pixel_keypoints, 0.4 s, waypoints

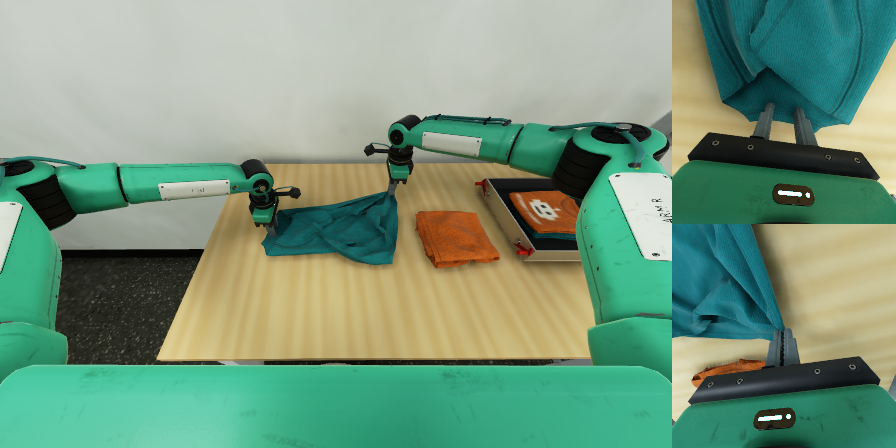R 188 -114 761, 1 64 77, 3 -77 64, 2. L -204 14 730, 0 64 77, -2 77 -64, 30. Base. Head 0 50. Camera 584, 0 -64 -77

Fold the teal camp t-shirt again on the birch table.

R561403500554450505553446496 L426454459433505463436487465
